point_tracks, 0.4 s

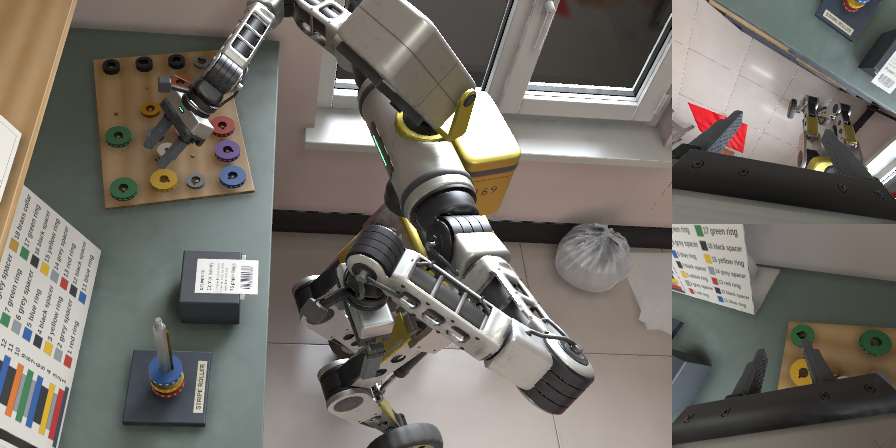R -355 -141 1589, -67 69 28, -53 -70 48, 49. L 30 167 1195, -9 61 78, -28 -77 57, 110. Base. Camera 1323, 9 -61 -78
0: (193.3, 107.2, 1.556)
1: (163.4, 163.2, 1.573)
2: (148.7, 140.4, 1.606)
10: (365.2, 291.5, 1.100)
11: (342.6, 299.3, 1.231)
12: (368.5, 373.8, 1.158)
base: (0.000, 0.000, 0.000)

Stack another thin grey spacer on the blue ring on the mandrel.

0: (192.8, 93.3, 1.631)
1: (156.9, 140.6, 1.657)
2: (151.3, 117.3, 1.695)
10: (365.1, 291.5, 1.101)
11: (342.6, 299.4, 1.232)
12: (368.4, 373.9, 1.158)
